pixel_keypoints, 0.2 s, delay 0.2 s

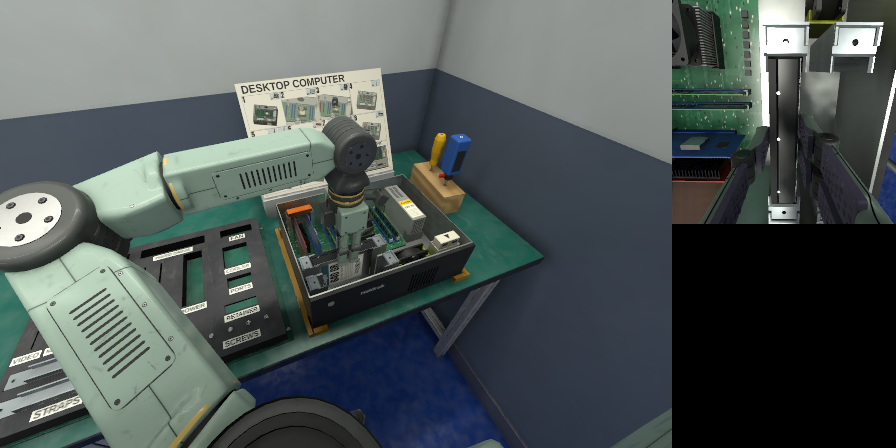R 18 57 574, 0 72 70, 37 65 -67, 28. Base. Camera 513, 0 -72 -69

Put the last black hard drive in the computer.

R509471490502520499513550484 B500500500
